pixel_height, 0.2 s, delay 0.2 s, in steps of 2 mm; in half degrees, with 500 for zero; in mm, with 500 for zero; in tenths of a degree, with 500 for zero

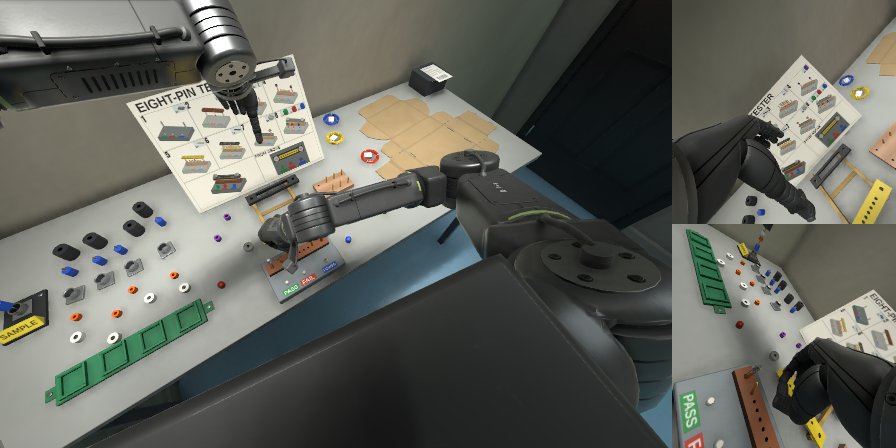R -134 526 247, 0 100 1, -91 0 40, 0, tips 14 34 90, 16 43 91, 5 37 57, -8 35 50, -18 34 46. L -165 313 419, 0 100 0, 40 0 -91, 81, tips 13 10 103, 18 -89 104, 3 -90 105, -11 -90 102, -24 -88 86. Base. Camera 1434, 0 86 51, 100 0 0

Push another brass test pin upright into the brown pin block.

R276254448520508498506t500493500i498510500m500500506r500500503l500500503 L251122560500500500500
